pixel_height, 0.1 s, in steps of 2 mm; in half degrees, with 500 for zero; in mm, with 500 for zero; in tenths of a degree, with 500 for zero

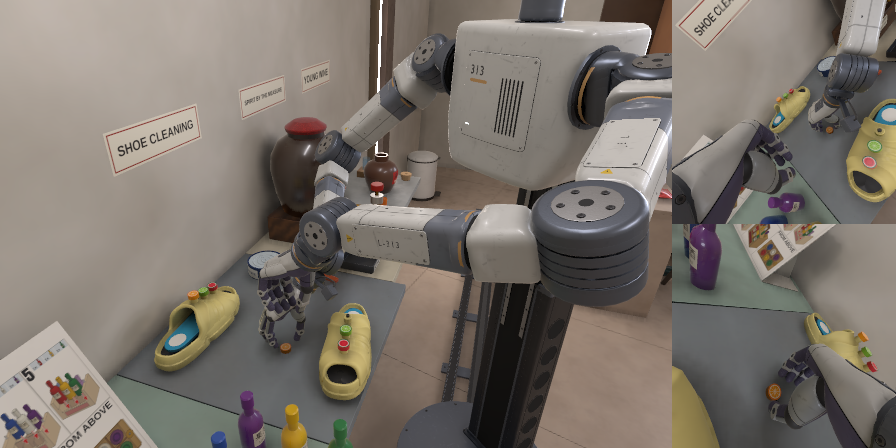R -128 706 793, 1 100 0, -95 0 -33, 37, tips 15 20 124, 21 73 126, 4 73 126, -13 73 122, -27 74 109. L -80 481 632, 0 100 0, 77 0 -64, 8, tips 15 -35 125, 21 -59 126, 4 -58 125, -13 -59 122, -27 -61 109. Base. Camera 1522, -1 45 89, 100 1 0

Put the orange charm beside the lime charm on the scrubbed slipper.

R285344399500500500492t500503500i500494500m500495500r500495500l500495500 L294302520500500500501t500500499i500500500m500500501r500500500l500500500 B500500500
